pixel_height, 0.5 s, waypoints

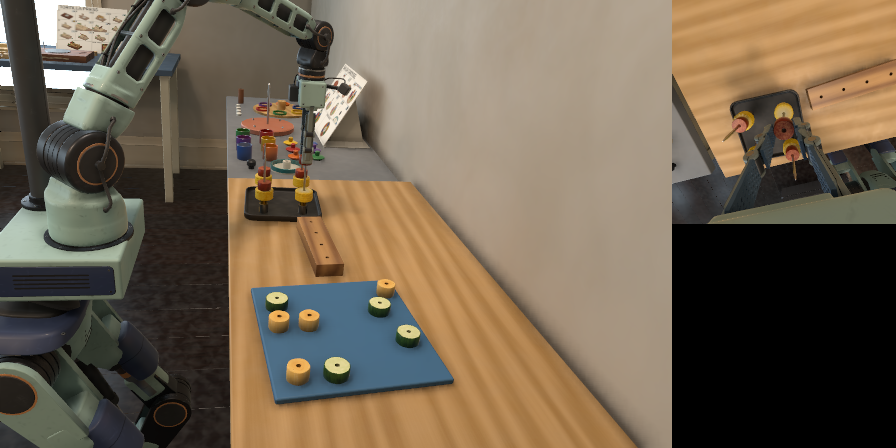R -38 406 1292, 0 100 0, 17 0 -98, 33. Base. Camera 578, 4 42 91, 100 -9 0

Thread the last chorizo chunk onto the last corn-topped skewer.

R303179099500500500490 B500500500
